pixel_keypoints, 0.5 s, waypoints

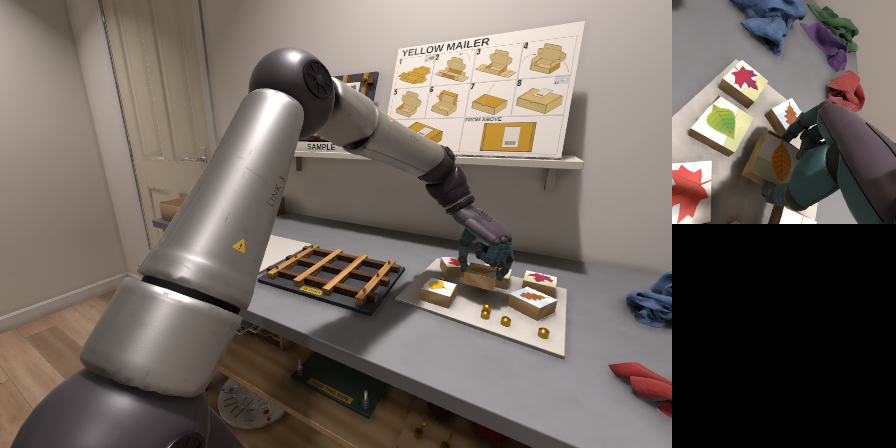R 299 93 609, 1 96 29, 81 17 -56, 33, tips 15 12 124, 16 77 125, 7 43 69, -9 40 61, -21 40 55. Base. Camera 1153, -1 -96 -30

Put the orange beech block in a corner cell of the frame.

R610464523594546505614549539t501519497i502482496m500500494r499501496l500501496 B500500500
